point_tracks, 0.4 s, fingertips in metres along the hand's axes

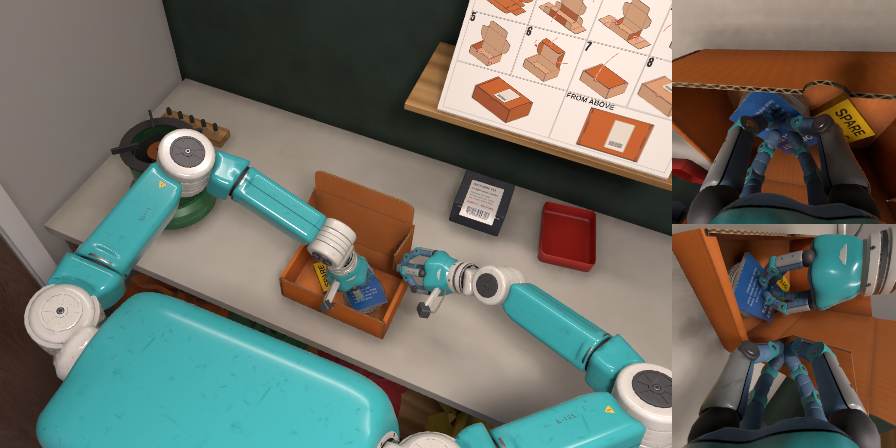R 137 86 1132, -66 -9 75, 8 -100 -5, 3, tips 0 -9 122, 7 0 121, 0 8 122, -7 0 122. L 42 131 1201, 23 45 86, -91 40 3, 11, tips 0 11 122, 12 0 123, 0 -13 123, -13 0 123. Base. Camera 1945, 1 -60 -80
0: (452.9, 275.6, 1.042)
1: (403.3, 271.9, 1.132)
2: (404.3, 260.4, 1.131)
3 thumb: (0.000, -0.009, 0.122)
4 index: (0.007, 0.000, 0.121)
5 middle: (0.000, 0.008, 0.122)
6 ring: (-0.007, 0.000, 0.122)
10: (342.3, 262.5, 1.098)
11: (348.1, 287.8, 1.202)
12: (361.4, 282.1, 1.201)
13 thumb: (0.000, 0.011, 0.122)
14 index: (0.012, 0.000, 0.123)
15 middle: (0.000, -0.013, 0.123)
16 ring: (-0.013, 0.000, 0.123)
base: (0.000, 0.000, 0.000)

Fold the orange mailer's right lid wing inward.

0: (444.9, 276.5, 1.043)
1: (398.1, 268.7, 1.136)
2: (399.5, 258.8, 1.135)
3 thumb: (0.000, -0.007, 0.122)
4 index: (0.005, 0.000, 0.120)
5 middle: (0.000, 0.005, 0.121)
6 ring: (-0.005, 0.000, 0.120)
10: (341.2, 265.2, 1.107)
11: (341.9, 292.3, 1.211)
12: (364.2, 282.7, 1.210)
13 thumb: (0.000, 0.032, 0.128)
14 index: (0.022, 0.000, 0.126)
